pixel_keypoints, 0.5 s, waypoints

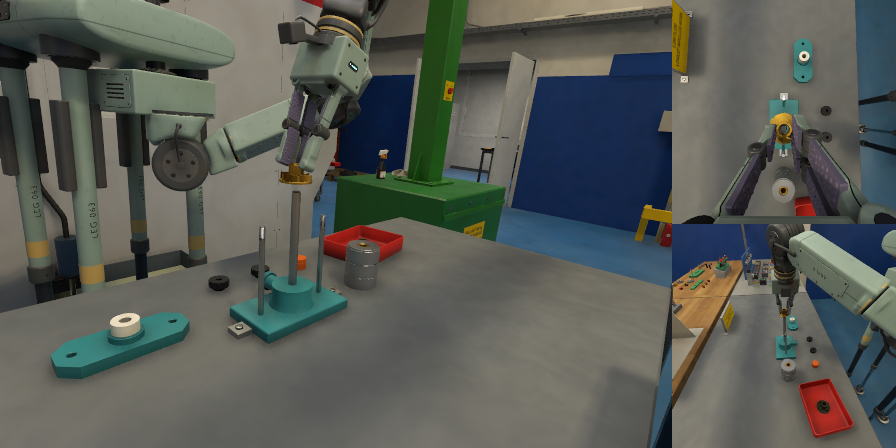R -46 -90 488, -30 95 0, -73 -23 64, 19. Base. Camera 273, 7 -96 -27

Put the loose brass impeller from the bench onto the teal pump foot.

R488376551468503564457498538 B500500500
